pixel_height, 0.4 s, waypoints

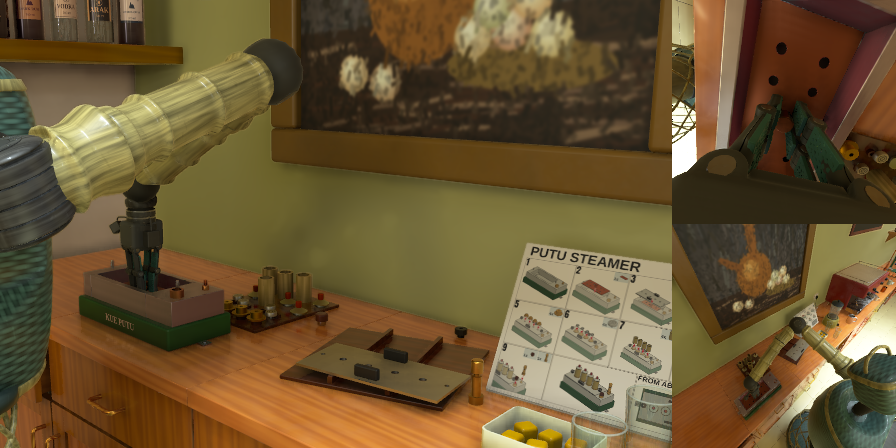R -432 448 1617, -1 100 -1, 68 1 73, 17. Base. Camera 536, 0 19 98, 100 -1 0

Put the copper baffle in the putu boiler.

R143285083500500500492 B500500500
